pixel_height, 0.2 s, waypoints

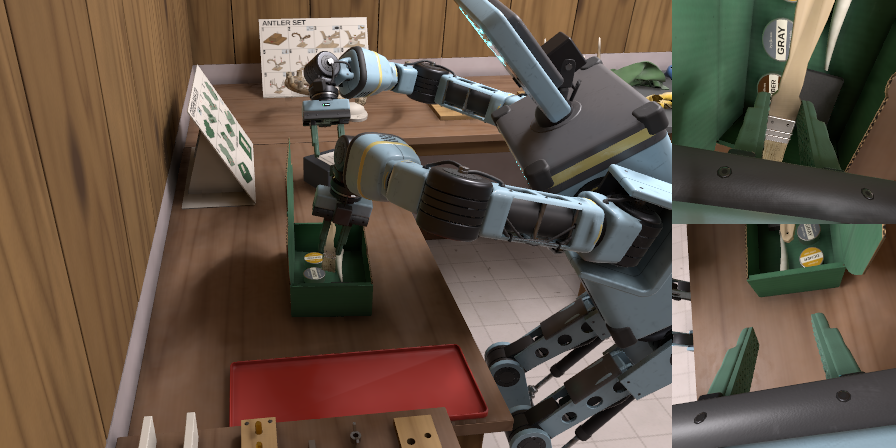R -11 592 1416, 10 74 -66, -99 1 -14, 48. L -7 681 1128, -24 97 0, 97 24 1, 25. Base. Camera 791, 0 49 87, 100 -1 0

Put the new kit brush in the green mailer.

R329150199 L328242108500496502475 B500500500
